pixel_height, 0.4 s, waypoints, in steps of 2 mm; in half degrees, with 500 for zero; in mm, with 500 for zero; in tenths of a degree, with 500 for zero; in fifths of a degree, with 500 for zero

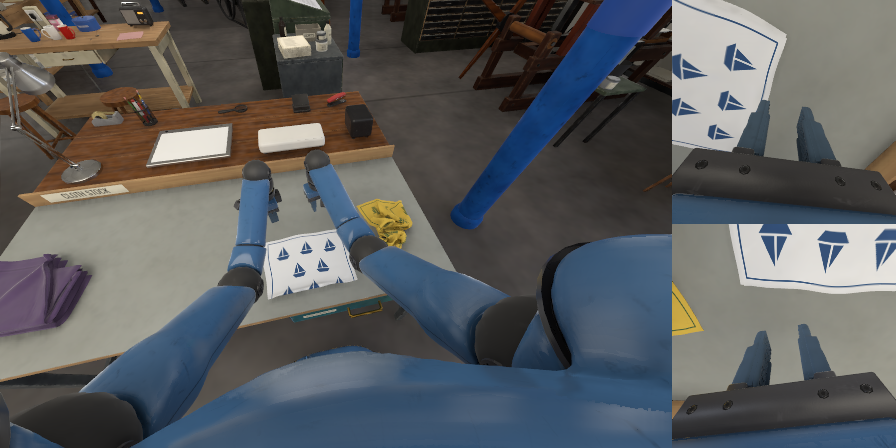R -60 668 560, -3 100 8, -90 1 -43, 34. L -232 668 512, -3 100 8, -44 -9 90, 34. Base. Head -11 55. Camera 1656, 1 82 58, 100 -1 0

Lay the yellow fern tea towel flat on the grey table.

R320204492499500501500 L274213493501500501500 B539413441
